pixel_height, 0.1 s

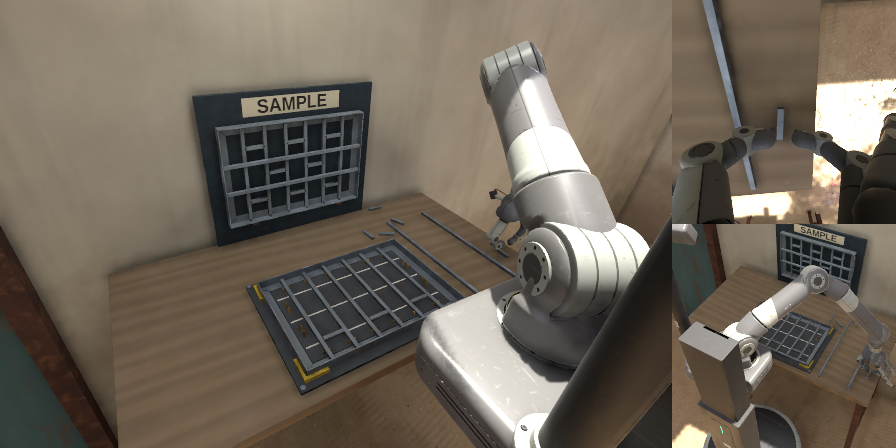R 559 645 935, 5 100 2, 92 -5 39, 18, tips 0 -22 158, 30 125 157, 0 20 160, -30 125 157. Base. Camera 680, 2 53 85, 100 -3 0

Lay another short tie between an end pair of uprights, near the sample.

R504245031500500500501t500500500i500500500m500500500r500501500 B500500500
